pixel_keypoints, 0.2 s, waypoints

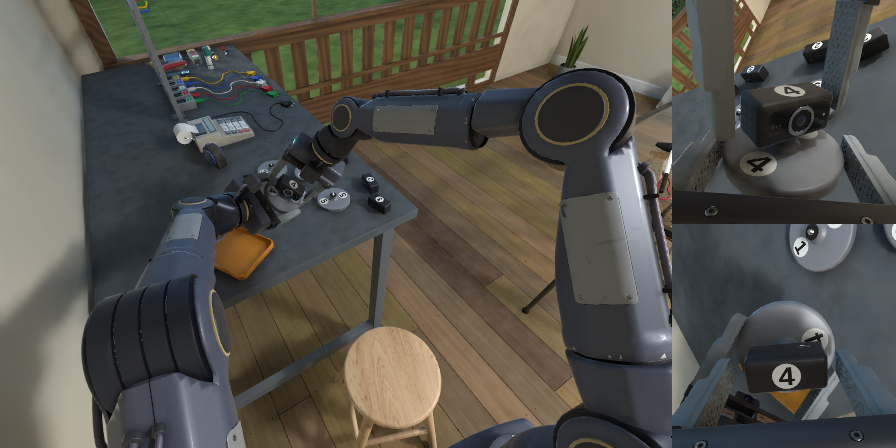R -98 -84 705, -59 43 68, 79 49 38, 80. L -121 -66 729, 53 -28 80, 54 84 -6, 89. Camera 594, -4 -69 -72

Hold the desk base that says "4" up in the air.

R485395501435423503473460500 L406473499458481499434427498
